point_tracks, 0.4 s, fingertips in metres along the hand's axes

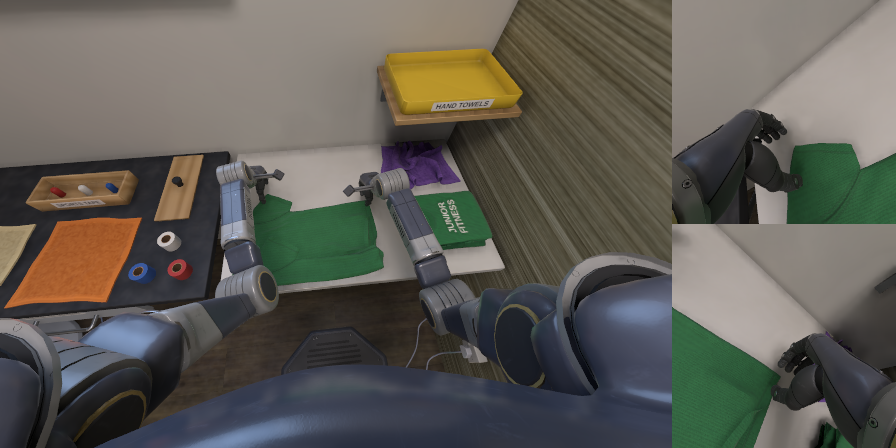R 101 -91 831, 0 50 87, -19 -85 49, 29, tips 15 25 124, 21 69 126, 4 69 125, -13 70 121, -28 72 110. L -252 -117 842, 0 50 87, 11 86 -49, 67, tips 15 -5 125, 21 -88 126, 4 -87 125, -13 -88 122, -28 -89 109. Base. Head -6 60. Camera 1536, 0 -50 -87
0: (368.7, 173.2, 0.727)
1: (366.2, 202.5, 0.819)
2: (362.6, 191.1, 0.843)
3 thumb: (0.015, 0.025, 0.124)
4 index: (0.021, 0.069, 0.126)
5 middle: (0.004, 0.069, 0.125)
6 ring: (-0.013, 0.070, 0.121)
7 little: (-0.028, 0.072, 0.110)
10: (252.9, 165.5, 0.738)
11: (262.5, 199.8, 0.821)
12: (263.5, 179.9, 0.864)
13 thumb: (0.015, -0.005, 0.125)
14 index: (0.021, -0.088, 0.126)
15 middle: (0.004, -0.087, 0.125)
16 ring: (-0.013, -0.088, 0.122)
17 little: (-0.028, -0.089, 0.109)
base: (0.000, 0.000, 0.000)
head: (-0.106, 1.048)

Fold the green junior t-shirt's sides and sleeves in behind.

0: (368.3, 174.6, 0.732)
1: (366.1, 203.6, 0.824)
2: (362.7, 192.2, 0.848)
3 thumb: (0.015, 0.025, 0.125)
5 middle: (0.004, 0.068, 0.125)
6 ring: (-0.013, 0.069, 0.121)
7 little: (-0.027, 0.072, 0.110)
10: (253.8, 166.2, 0.745)
11: (263.4, 196.4, 0.836)
12: (264.0, 183.9, 0.863)
13 thumb: (0.015, -0.021, 0.125)
14 index: (0.021, -0.070, 0.126)
15 middle: (0.004, -0.070, 0.125)
16 ring: (-0.013, -0.071, 0.122)
17 little: (-0.028, -0.072, 0.109)
